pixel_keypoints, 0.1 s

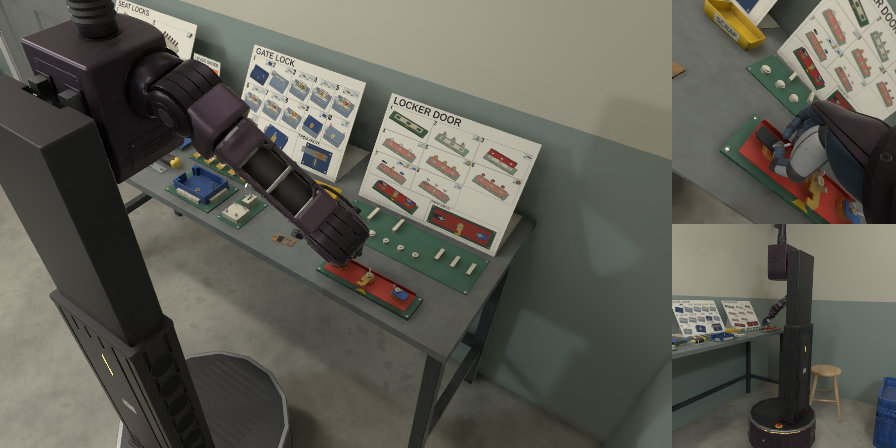R 16 90 1316, 0 73 68, 55 -57 61, 5, tips 15 27 90, 15 53 91, 6 37 63, -8 33 56, -18 33 51. Base. Camera 1803, 0 -73 -68

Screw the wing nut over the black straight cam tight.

R506497499505555500505546498t501501500i500500500m500500500r500500500l500500500 B500500500
